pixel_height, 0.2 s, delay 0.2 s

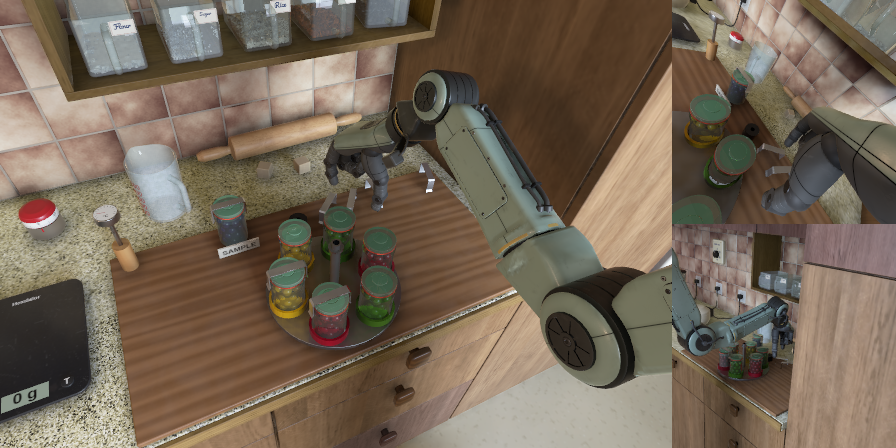R 55 542 601, 0 100 -1, -77 0 64, 54, tips 20 6 149, 19 106 150, 8 52 89, -13 49 80. Base. Camera 654, 3 73 69, 100 -4 0

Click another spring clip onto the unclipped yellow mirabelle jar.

R367181089501535500501t500500500i500500500m500500500r500500500 B500500500
